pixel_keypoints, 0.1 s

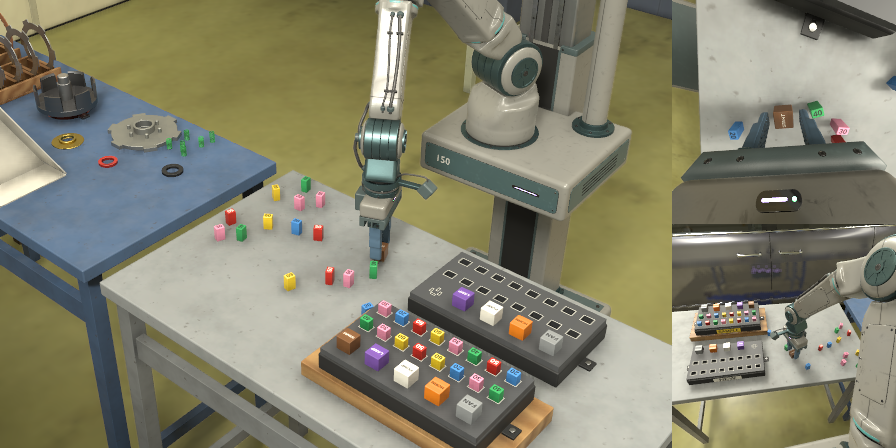R 81 39 1835, 0 83 56, -33 53 -78, 43. Camera 1107, 0 -82 -57

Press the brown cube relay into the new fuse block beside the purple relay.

R544453502548521502538549502
